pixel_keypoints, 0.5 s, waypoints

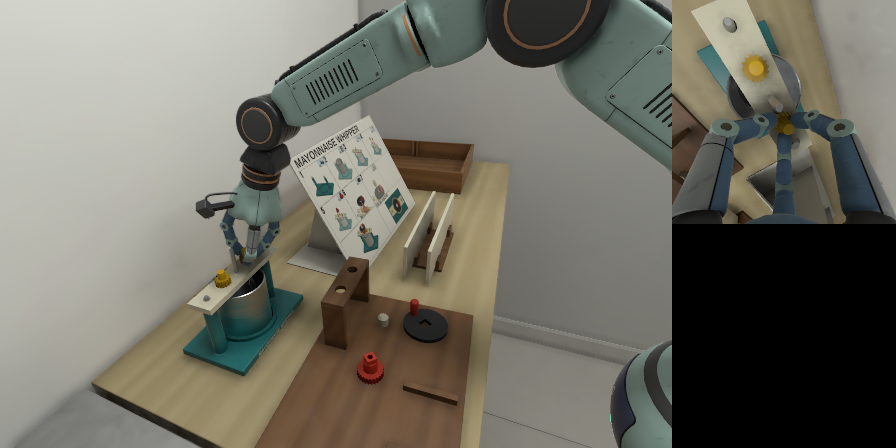R -160 52 663, -26 80 54, -18 -58 79, 18, tips 0 -17 146, 15 9 145, -15 9 146. Base. Camera 498, -6 -88 -48

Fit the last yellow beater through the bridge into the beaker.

R421461503412556499412532506t500497500i503502500m497502500 B500500500
